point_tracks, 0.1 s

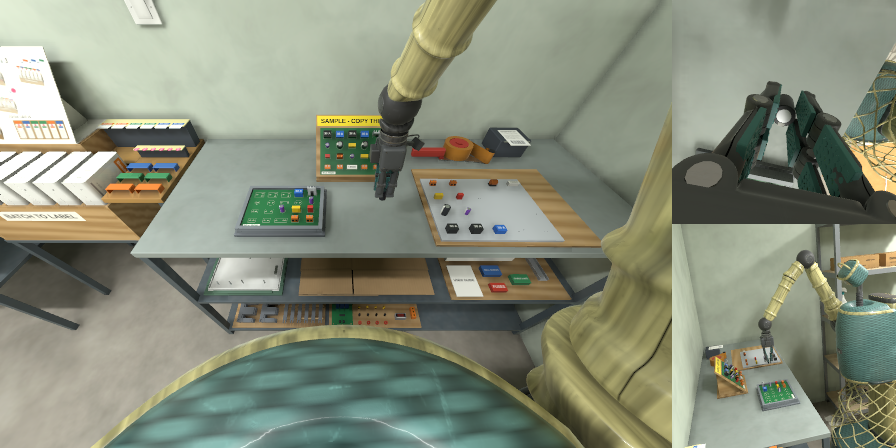R 135 -101 659, 2 66 76, 0 76 -66, 18. Base. Camera 554, 0 -65 -76
0: (389.9, 149.2, 0.568)
1: (382.1, 183.0, 0.671)
2: (384.0, 191.8, 0.646)
base: (0.000, 0.000, 0.000)

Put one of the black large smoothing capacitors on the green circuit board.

0: (367.9, 147.3, 0.574)
1: (363.4, 182.9, 0.672)
2: (364.0, 187.6, 0.658)
